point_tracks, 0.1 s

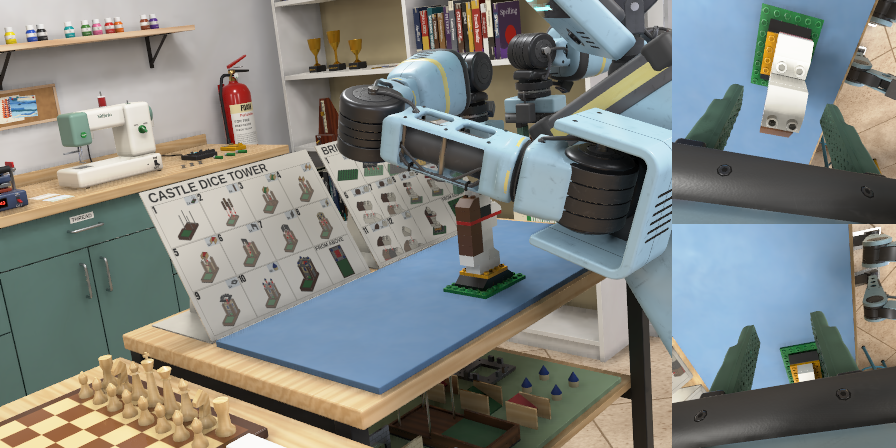R 401 -131 1625, 12 96 24, 70 9 -71, 47. L 254 -65 1485, 12 96 23, 70 8 -71, 70. Base. Camera 1328, -12 -97 -23
0: (533.5, 96.2, 1.597)
1: (522.7, 156.3, 1.649)
2: (552.1, 157.4, 1.601)
10: (469.5, 121.3, 1.457)
11: (495.9, 188.5, 1.453)
12: (455.3, 185.9, 1.517)
base: (0.000, 0.000, 0.000)

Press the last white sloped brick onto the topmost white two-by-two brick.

0: (533.3, 96.3, 1.597)
1: (522.7, 156.4, 1.649)
2: (552.1, 157.4, 1.602)
10: (469.0, 117.5, 1.454)
11: (495.4, 184.8, 1.451)
12: (454.8, 182.3, 1.515)
